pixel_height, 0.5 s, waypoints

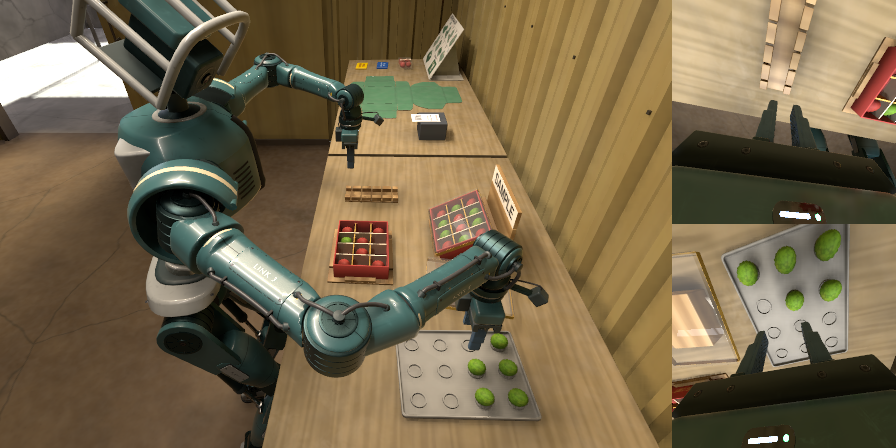R 240 642 457, -1 100 0, -9 0 -100, 48. L 24 605 1073, -1 100 -1, -9 -1 -100, 20. Base. Camera 746, -2 62 78, 100 4 0

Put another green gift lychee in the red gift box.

R480352067499500500500 L350161140 B500500500
